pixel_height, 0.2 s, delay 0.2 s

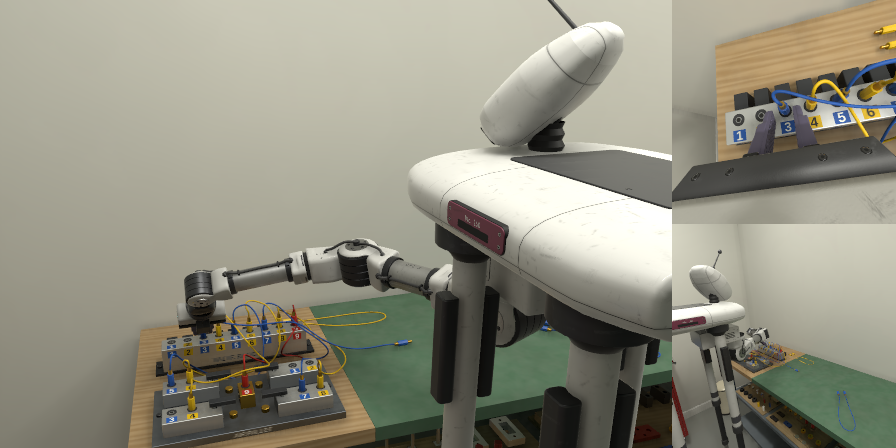R -355 670 1321, -18 76 63, 96 0 28, 26. Base. Camera 774, -1 29 96, 100 2 0

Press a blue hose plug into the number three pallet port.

R206321134492490497500
